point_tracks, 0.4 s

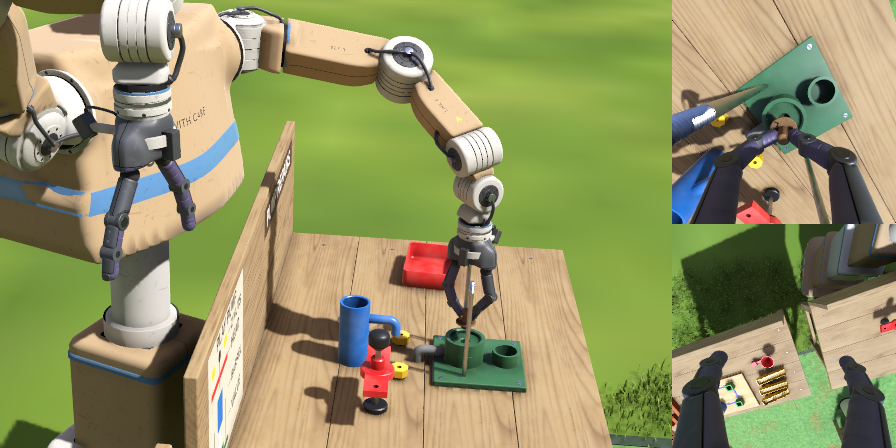R -203 20 1216, -1 92 39, 44 -34 83, 126, tips 0 -74 146, 0 74 147. L 236 156 1992, -3 92 40, 81 26 -53, 9, tips 0 12 146, 0 -13 146. Base. Camera 1034, 3 -92 -40
0: (144.0, 136.8, 1.170)
1: (109.8, 265.7, 1.156)
2: (187.2, 218.3, 1.277)
3: (0.000, -0.074, 0.146)
4: (0.000, 0.074, 0.147)
10: (471.5, 249.1, 1.945)
11: (473.0, 312.0, 1.985)
12: (459.1, 307.3, 2.000)
13: (0.000, 0.012, 0.146)
14: (0.000, -0.013, 0.146)
base: (0.000, 0.000, 0.000)

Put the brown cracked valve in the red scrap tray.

0: (143.8, 137.0, 1.170)
1: (109.6, 266.0, 1.156)
2: (187.1, 218.3, 1.277)
10: (442.4, 222.2, 1.962)
11: (442.7, 284.1, 2.006)
12: (433.3, 281.0, 2.016)
13: (0.000, 0.003, 0.142)
14: (0.000, 0.001, 0.140)
